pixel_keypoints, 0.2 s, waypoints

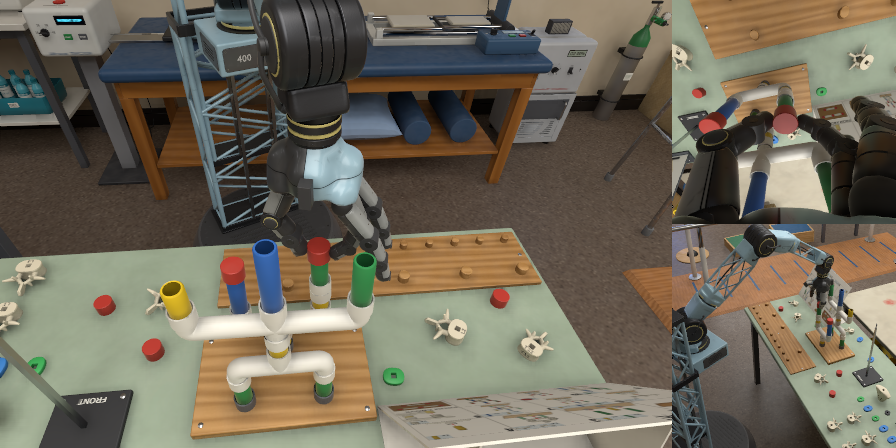R -26 29 570, -1 73 68, 99 11 -10, 28, tips 0 -25 176, 30 94 176, 0 26 177, -30 95 176. Base. Camera 1421, 2 -73 -69

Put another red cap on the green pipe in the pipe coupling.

R480425496469526496492531499t500499500i500500500m500499500r500501500 B500500500
